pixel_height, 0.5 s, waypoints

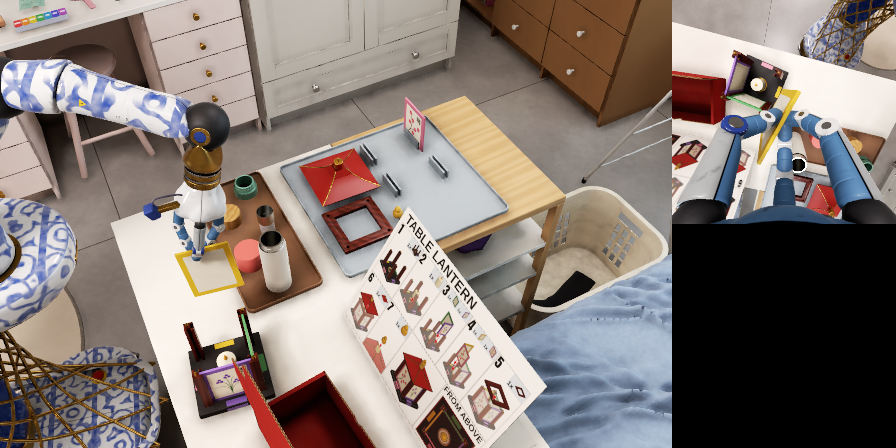R -286 900 730, -22 95 -21, -18 17 97, 1, tips 0 -10 146, 5 5 145, -6 5 144. Base. Camera 1195, -3 75 66, 100 4 0

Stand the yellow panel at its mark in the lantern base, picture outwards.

R198273273510487522504t500516491i483487487m515490489 B500500500
